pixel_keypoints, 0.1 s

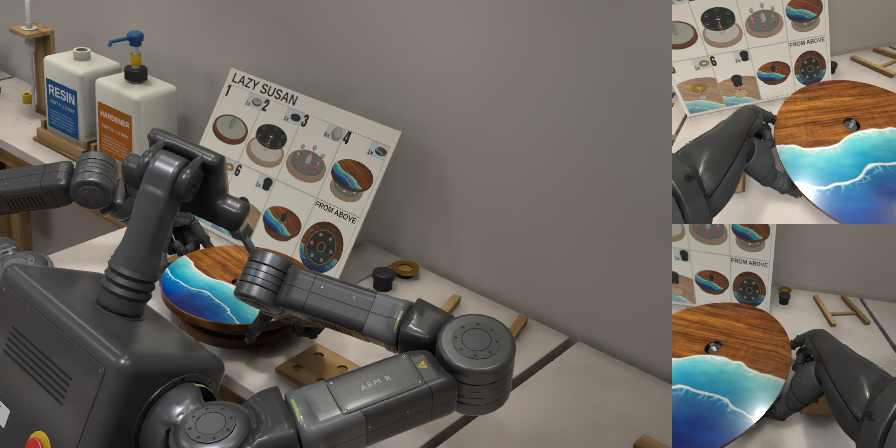R -84 155 1565, -35 58 74, 81 -21 55, 66, tips 11 -9 122, 15 99 125, 6 44 74, -9 41 66, -21 39 60. L -242 73 1700, 35 93 15, -57 34 -75, 73, tips 9 12 121, 15 -108 123, 7 -44 74, -10 -40 66, -21 -39 60. Camera 890, 7 -89 -45

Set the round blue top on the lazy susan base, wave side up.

R467591504423661506461642501t507501500i504492502m500500501r500500500l500500501 L331472500341584503373559496t510496502i505501500m500500500r500500499l499500500
